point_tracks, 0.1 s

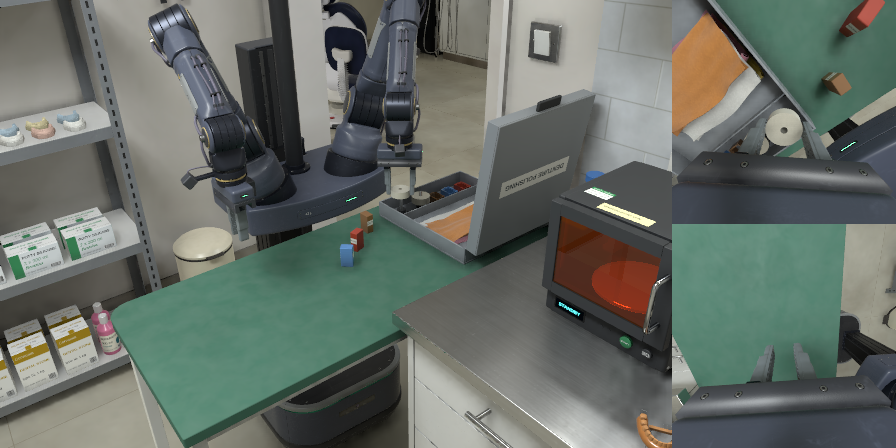R -207 16 1336, 7 87 48, -54 -37 76, 27. L 169 -91 1620, 6 88 48, -98 -3 19, 49. Base. Camera 804, -6 -87 -48
0: (230.6, 180.0, 1.278)
1: (243.5, 234.8, 1.318)
2: (234.3, 226.4, 1.353)
10: (398.9, 145.4, 1.563)
11: (386.2, 188.1, 1.627)
12: (412.8, 188.6, 1.614)
base: (0.000, 0.000, 0.000)

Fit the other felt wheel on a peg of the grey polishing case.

0: (230.6, 180.0, 1.278)
1: (243.6, 234.8, 1.318)
2: (234.4, 226.4, 1.353)
10: (399.3, 145.4, 1.576)
11: (387.6, 187.6, 1.640)
12: (412.2, 188.3, 1.628)
